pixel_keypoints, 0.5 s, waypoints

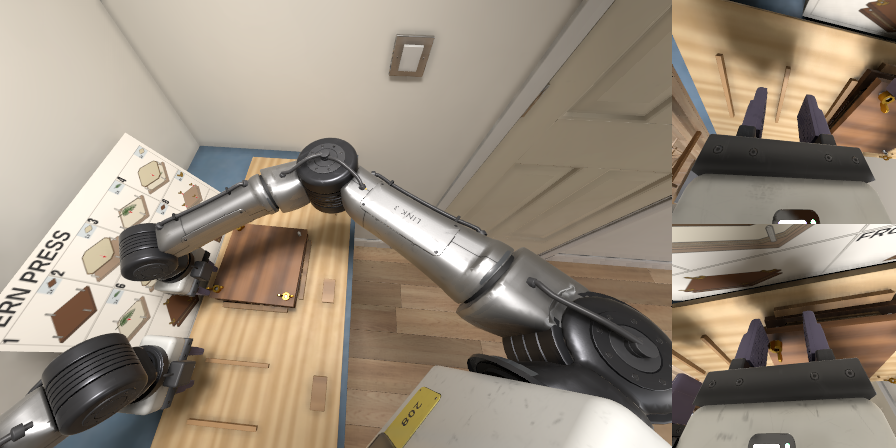R -309 130 524, 0 48 88, 8 -87 48, 45. L -278 264 415, 0 48 88, 8 -88 48, 40. Base. Camera 604, 0 -48 -88

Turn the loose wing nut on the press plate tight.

R361538527384584526392549518 L300720501356682501344739501 B500500500
